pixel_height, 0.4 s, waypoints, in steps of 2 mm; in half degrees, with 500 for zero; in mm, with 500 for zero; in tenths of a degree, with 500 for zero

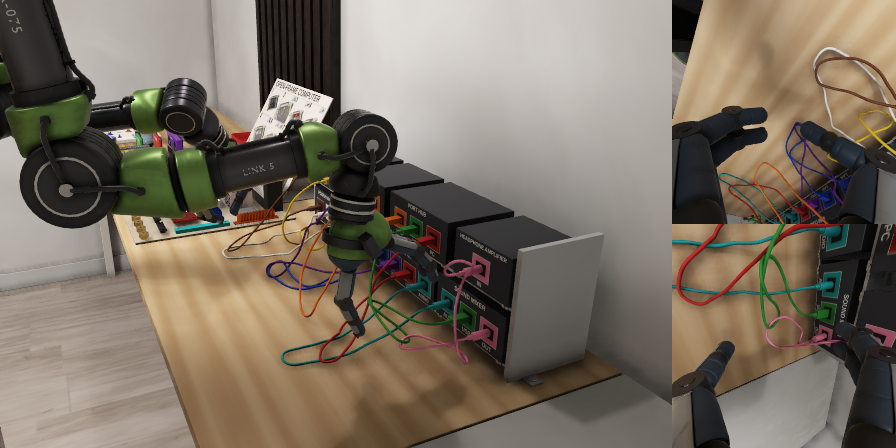R 80 406 768, 45 87 18, 78 -49 40, 112, tips 0 -65 145, 12 64 147, -12 64 147. L -213 410 1101, 3 100 -2, 58 0 81, 32, tips 0 25 130, 12 -24 131, -12 -24 131. Base. Camera 1305, 0 36 93, 100 0 0

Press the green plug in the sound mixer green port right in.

R399313435497501518501i500501500m500500500 L224218448500500500501t500500500i500500500m500500500 B500500500
